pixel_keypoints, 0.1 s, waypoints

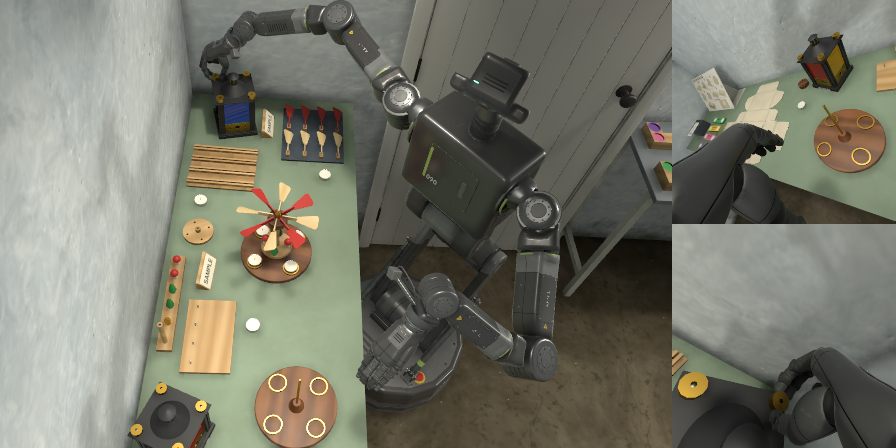R -388 -482 1940, -9 57 81, -99 -13 -2, 18, tips 14 31 124, 24 65 125, 6 63 124, -10 40 65, -21 39 58. L 99 298 1319, -10 57 81, 74 -51 45, 96, tips 15 12 123, 21 -106 124, 4 -106 125, -13 -107 122, -28 -104 102. Base. Camera 1521, 10 -57 -81

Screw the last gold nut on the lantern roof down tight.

R377232499383278498377275500t503515495i499491498m499494498r500500497l501500497 L553666500562676500525724500 B500500500
